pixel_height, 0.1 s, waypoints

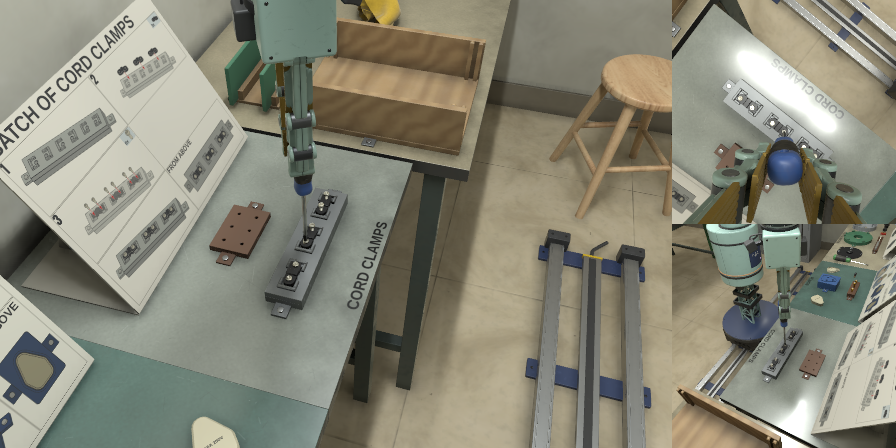R -49 516 643, 1 100 0, 23 0 -97, 32. Camera 726, 0 71 70, 100 0 0

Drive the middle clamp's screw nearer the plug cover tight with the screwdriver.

R296151205501523501468
